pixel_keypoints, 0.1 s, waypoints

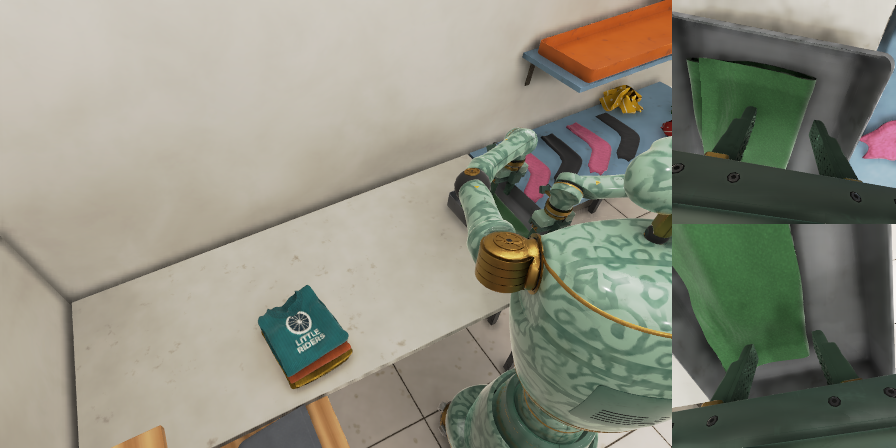R 614 50 1307, -5 69 72, 95 -19 25, 60. L 544 -103 1445, -5 69 72, 93 -24 29, 59. Base. Camera 1914, -6 -66 -75

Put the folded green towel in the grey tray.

R716484506689530506711522506 L672414506670452506651459506
